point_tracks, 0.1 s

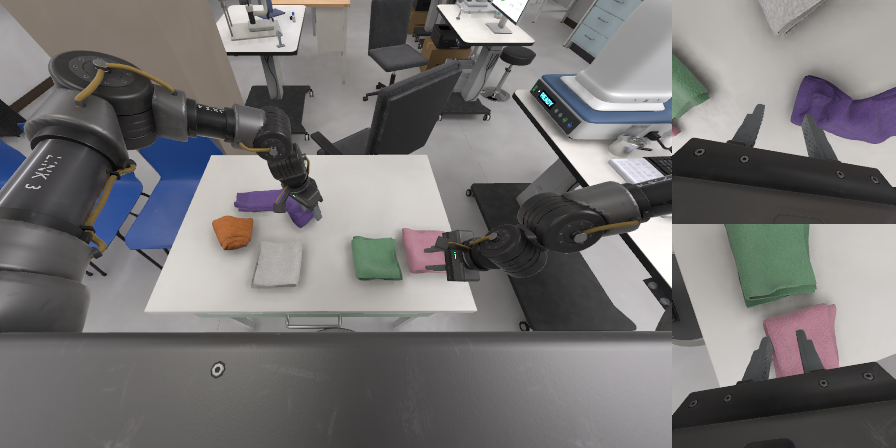R 251 93 594, -31 21 93, 0 -97 23, 34. L -77 -39 696, 18 51 84, -74 -49 46, 52. Base. Camera 1435, 0 -53 -85
0: (468.3, 254.1, 0.483)
1: (430.5, 268.3, 0.588)
2: (428.5, 247.8, 0.600)
10: (297.9, 185.5, 0.595)
11: (302.5, 205.3, 0.712)
12: (318.5, 216.2, 0.679)
base: (0.000, 0.000, 0.000)

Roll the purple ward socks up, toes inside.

0: (468.4, 254.0, 0.483)
1: (430.5, 268.3, 0.588)
2: (428.5, 247.8, 0.600)
10: (305.3, 191.7, 0.590)
11: (305.7, 207.9, 0.709)
12: (322.3, 220.3, 0.683)
